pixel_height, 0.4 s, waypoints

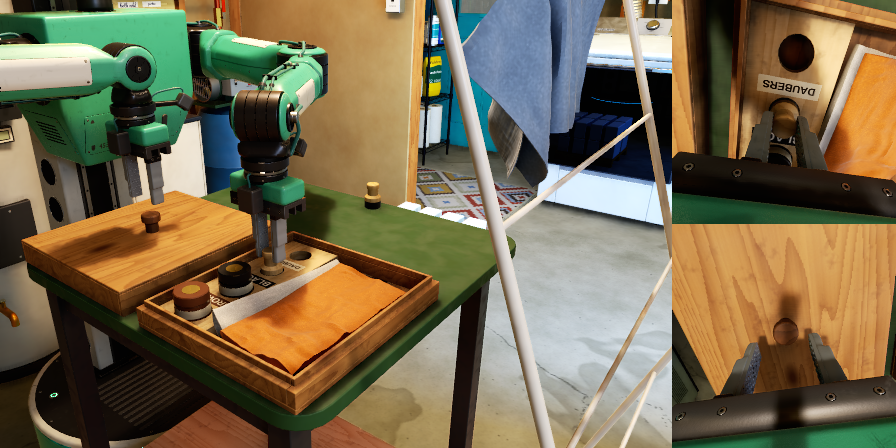R -325 324 915, 1 100 0, 78 -1 -62, 52. L -103 377 794, 0 100 1, 79 0 -61, 24. Base. Camera 435, 0 39 92, 100 1 0

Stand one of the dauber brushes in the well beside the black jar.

R145192111499500500500 L270249059500500501511 B500500500
